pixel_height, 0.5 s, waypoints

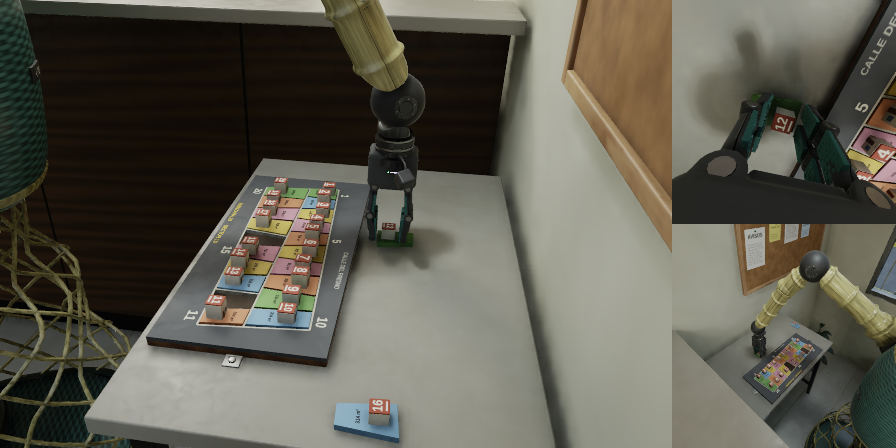R 100 510 902, -1 100 0, -99 -1 12, 40. Base. Camera 541, 1 49 87, 100 -1 0

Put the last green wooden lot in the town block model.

R387225031500500500460 B500500501
